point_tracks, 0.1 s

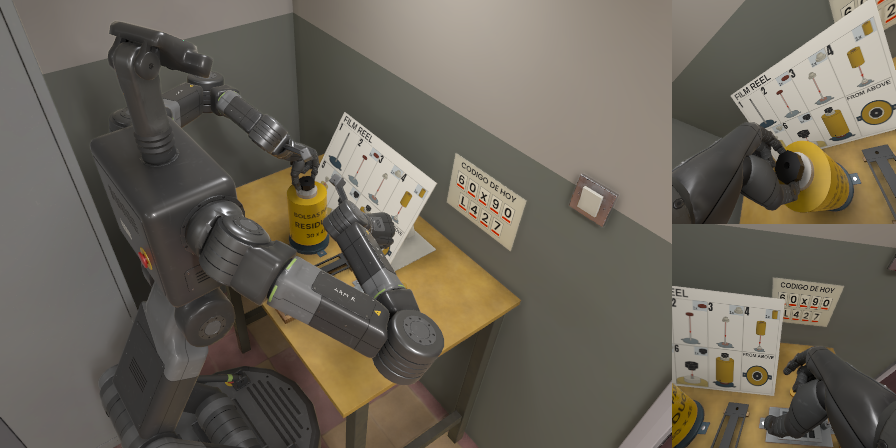R 79 25 1285, -17 33 93, 94 -22 25, 44, tips 15 7 125, 15 87 126, 7 43 74, -10 40 66, -21 39 59. L -82 -115 1425, 0 74 67, -62 53 -58, 26, tips 15 -19 124, 15 -77 125, 6 -43 74, -10 -40 66, -21 -39 59. Base. Camera 1097, 0 -74 -67
0: (379.9, 216.3, 1.174)
1: (355.2, 236.1, 1.277)
2: (379.6, 230.3, 1.293)
3: (0.015, 0.007, 0.125)
4: (0.015, 0.087, 0.126)
5: (0.007, 0.043, 0.074)
6: (-0.010, 0.040, 0.066)
7: (-0.021, 0.039, 0.059)
10: (302.5, 142.6, 1.344)
11: (298.7, 184.4, 1.412)
12: (310.0, 176.1, 1.438)
13: (0.015, -0.019, 0.124)
14: (0.015, -0.077, 0.125)
15: (0.006, -0.043, 0.074)
16: (-0.010, -0.040, 0.066)
17: (-0.021, -0.039, 0.059)
base: (0.000, 0.000, 0.000)

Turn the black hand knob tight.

0: (379.8, 216.3, 1.173)
1: (355.0, 236.2, 1.277)
2: (379.6, 230.3, 1.293)
6: (-0.010, 0.040, 0.065)
10: (302.4, 142.7, 1.344)
11: (300.7, 182.9, 1.416)
12: (307.8, 177.7, 1.433)
13: (0.016, -0.034, 0.121)
14: (0.017, -0.061, 0.122)
15: (0.006, -0.043, 0.072)
16: (-0.010, -0.040, 0.064)
17: (-0.021, -0.039, 0.057)
